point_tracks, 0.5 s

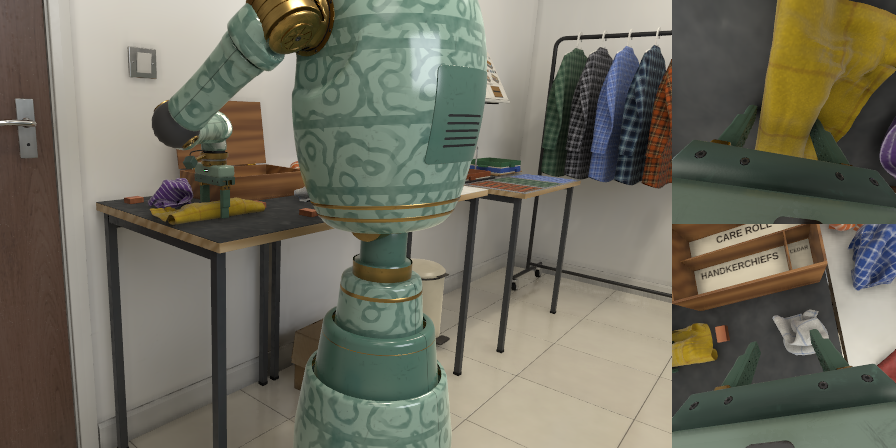R -53 -227 1570, -38 79 48, 66 -14 74, 70. L -313 -34 1354, -3 97 22, -74 -17 66, 73. Base. Camera 1094, 4 -97 -22
0: (332.7, 111.8, 1.513)
1: (307.1, 147.8, 1.537)
2: (327.5, 147.0, 1.604)
10: (213.2, 163.5, 1.327)
11: (203.9, 207.1, 1.384)
12: (224.8, 212.8, 1.323)
base: (0.000, 0.000, 0.000)

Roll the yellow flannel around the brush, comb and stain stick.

10: (213.0, 163.4, 1.327)
11: (204.5, 207.1, 1.382)
12: (223.8, 212.4, 1.326)
